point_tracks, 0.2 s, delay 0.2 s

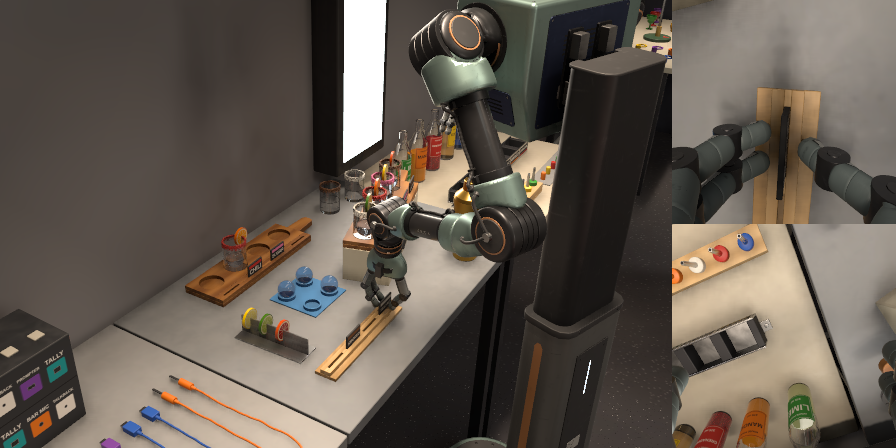R 358 -284 2025, 0 88 48, -79 29 -54, 126, tips 0 -75 146, 12 74 147, -12 74 147. L 110 171 1619, 1 79 61, 85 31 -41, 18, tips 0 18 146, 12 -17 147, -12 -17 147. Base. Camera 970, 0 -88 -48
0: (467.1, 79.5, 1.967)
1: (481.0, 115.7, 2.064)
2: (444.6, 127.1, 1.985)
3: (0.000, -0.075, 0.146)
4: (0.012, 0.074, 0.147)
5: (-0.012, 0.074, 0.147)
10: (386.3, 258.9, 1.546)
11: (391.8, 302.9, 1.612)
12: (376.8, 296.8, 1.627)
13: (0.000, 0.018, 0.146)
14: (0.012, -0.017, 0.147)
15: (-0.012, -0.017, 0.147)
base: (0.000, 0.000, 0.000)

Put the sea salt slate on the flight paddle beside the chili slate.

0: (467.1, 79.5, 1.967)
1: (481.1, 115.7, 2.064)
2: (444.7, 127.1, 1.985)
10: (386.1, 259.2, 1.546)
11: (389.3, 302.2, 1.614)
12: (378.8, 297.9, 1.625)
13: (0.000, 0.012, 0.146)
14: (0.012, -0.012, 0.147)
15: (-0.012, -0.011, 0.147)
